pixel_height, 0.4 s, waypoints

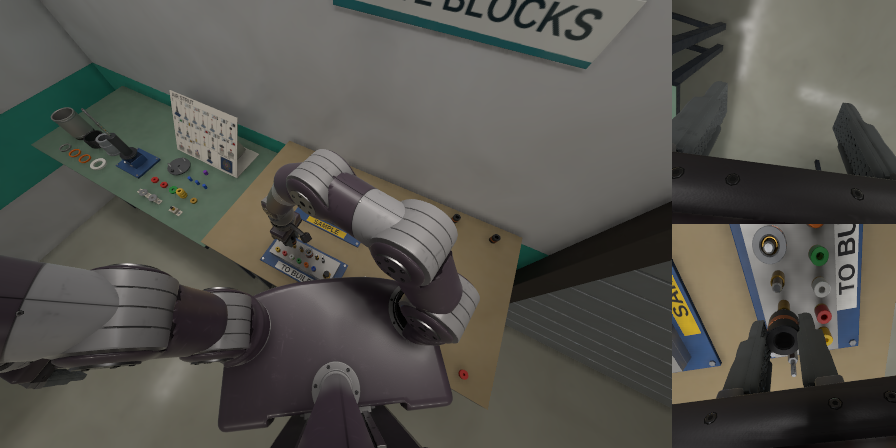R -150 752 336, 0 100 0, -48 0 -88, 27. L -489 553 6, 1 100 0, -37 1 -93, 94. Base. Camera 862, 0 89 46, 100 0 0

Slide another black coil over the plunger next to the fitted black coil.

R291238106500500500473 L095346309 B500500500
